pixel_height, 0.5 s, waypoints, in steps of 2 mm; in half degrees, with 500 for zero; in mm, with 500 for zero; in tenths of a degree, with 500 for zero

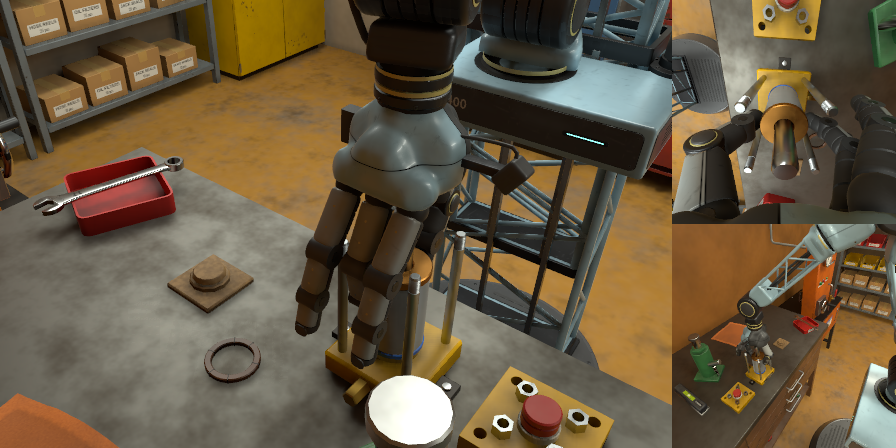R 58 376 445, 0 100 -2, -62 -2 -79, 53, tips 0 -39 175, 30 95 176, 0 37 179, -30 95 176. Base. Camera 1398, 0 58 81, 100 0 0

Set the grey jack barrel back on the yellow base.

R400234533500500500522t500487501i500516491m500512499r500517491 B500500500
